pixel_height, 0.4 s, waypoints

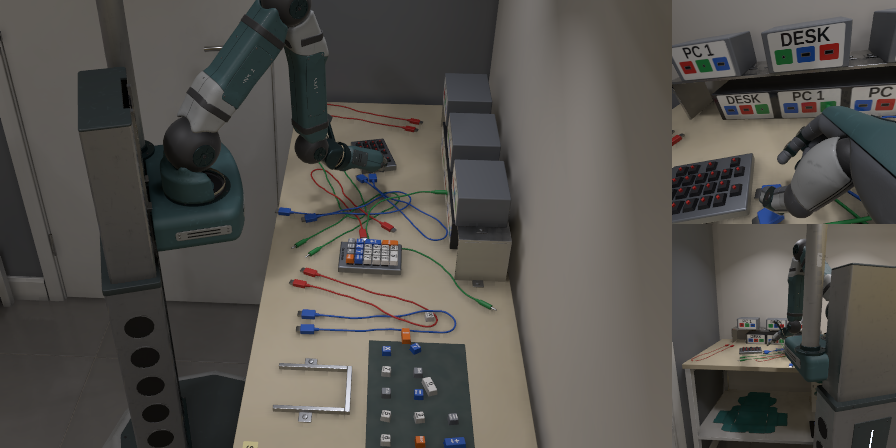R 88 1121 1741, 13 67 73, 97 5 -22, 18, tips 15 23 124, 15 70 125, 6 43 74. Base. Camera 1184, 0 60 80, 100 0 0

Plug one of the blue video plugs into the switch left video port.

R371158089479488491485t502515497i501485497m501500500 B500500500
